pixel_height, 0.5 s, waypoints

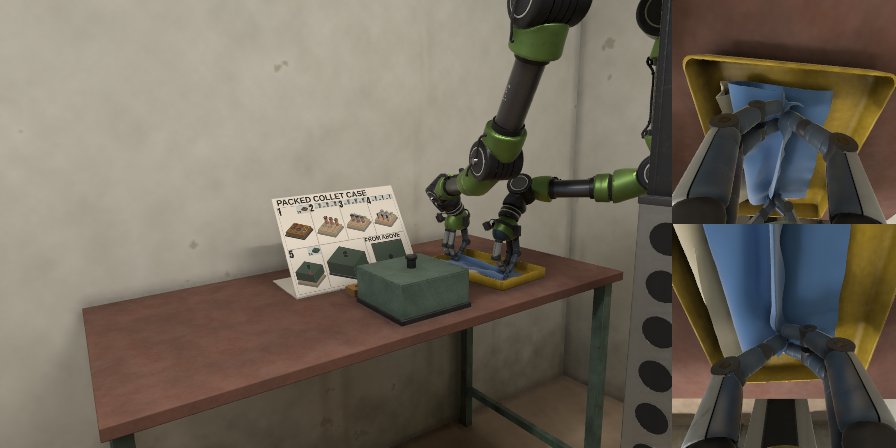R 478 437 1395, 0 100 1, 82 0 57, 0, tips 0 -6 142, 12 6 144, -12 6 144. L 376 438 1554, -1 100 0, 84 1 54, 0, tips 0 7 142, 12 -8 145, -12 -8 145. Base. Camera 474, -1 20 98, 100 4 0

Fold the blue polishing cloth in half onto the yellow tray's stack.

R504267034500500500500t500512494i500491496m500491496 L456255033500500500501t500490495i500509496m500509496 B500500500
